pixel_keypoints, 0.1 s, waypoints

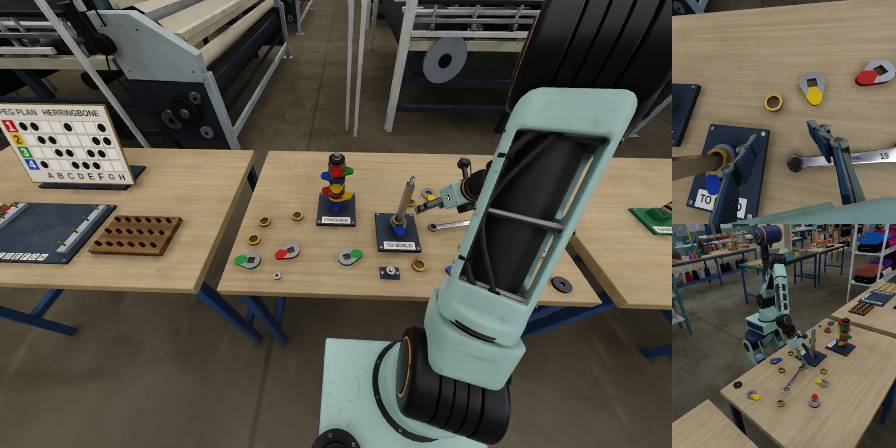R 323 -58 770, -16 17 97, 95 -24 20, 80. Base. Camera 1487, 0 -62 -78

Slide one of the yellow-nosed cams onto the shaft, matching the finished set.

R616430595586450589608445576 B500500500
